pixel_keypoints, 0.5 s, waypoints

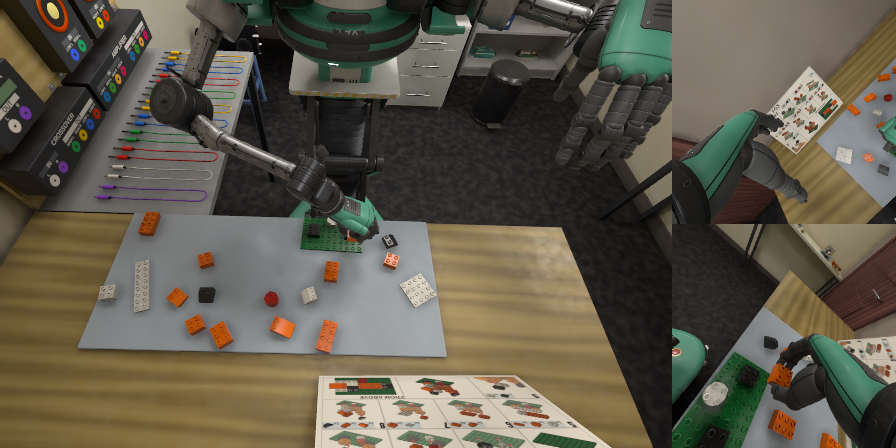R 44 19 752, -3 55 84, 100 7 0, 26, tips 16 26 124, 24 67 125, 6 68 125, -10 40 60, -21 39 54. L 280 -124 384, -3 52 85, 28 -81 51, 96, tips 15 12 123, 21 -106 124, 4 -106 125, -13 -107 122, -28 -104 102. Base. Camera 739, 3 -53 -85

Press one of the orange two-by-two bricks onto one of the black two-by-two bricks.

R520458562510500555522501555t502521494i499489497m500489496r500501498l500501498 L815187500
